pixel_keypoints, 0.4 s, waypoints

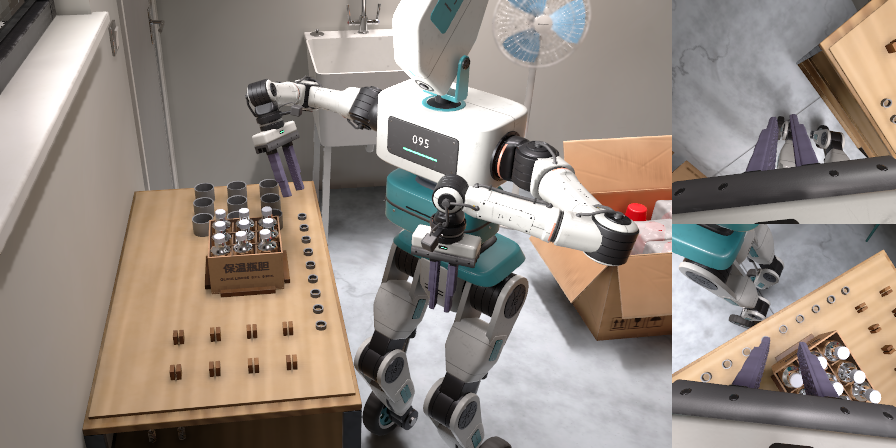R -113 -92 1948, 29 93 23, -55 36 -76, 45. L 217 164 1549, 0 86 51, -92 -20 33, 20. Base. Camera 1145, 0 -86 -51

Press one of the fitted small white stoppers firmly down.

R422409459441465472436481466 L607544500594613500612620500 B500500500
